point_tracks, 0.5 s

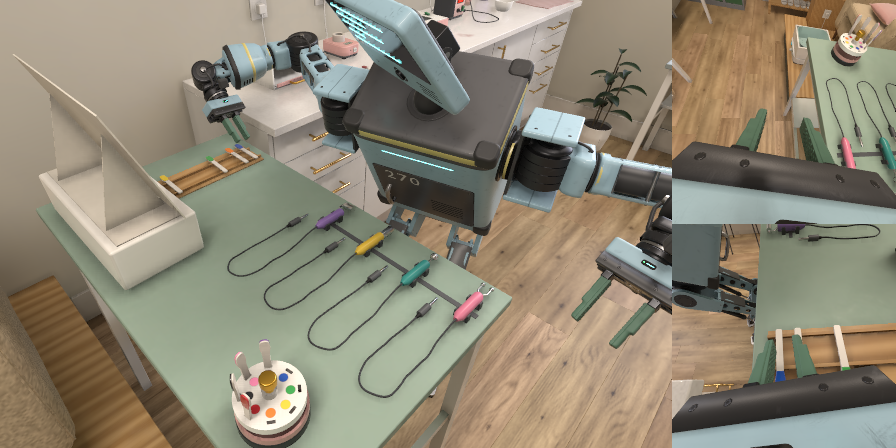R -280 -258 1287, 52 85 1, -63 39 -68, 24. L 379 148 631, -63 77 8, -56 -52 64, 47. Base. Camera 685, 0 -77 -63
0: (219.0, 100.8, 1.286)
1: (245.9, 133.8, 1.302)
2: (234.4, 137.5, 1.272)
10: (654.2, 261.3, 0.621)
11: (575.9, 309.8, 0.652)
12: (620.2, 341.2, 0.609)
base: (0.000, 0.000, 0.000)

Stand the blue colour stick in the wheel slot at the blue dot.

0: (219.5, 104.3, 1.308)
1: (246.8, 135.8, 1.321)
2: (234.7, 140.9, 1.297)
10: (654.1, 261.4, 0.621)
11: (575.9, 310.0, 0.652)
12: (620.1, 341.4, 0.609)
